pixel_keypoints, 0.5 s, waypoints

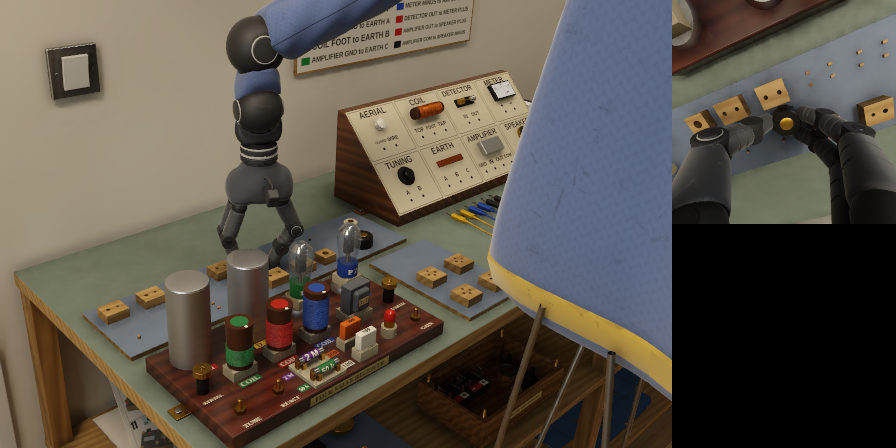R -130 56 1290, -3 90 44, -95 11 -29, 27, tips 0 -24 175, 15 26 178, -15 24 178. Base. Camera 670, 4 -89 -44

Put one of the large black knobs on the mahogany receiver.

R417364338427477345407482344t500535482i500469487m500471488 B500500500
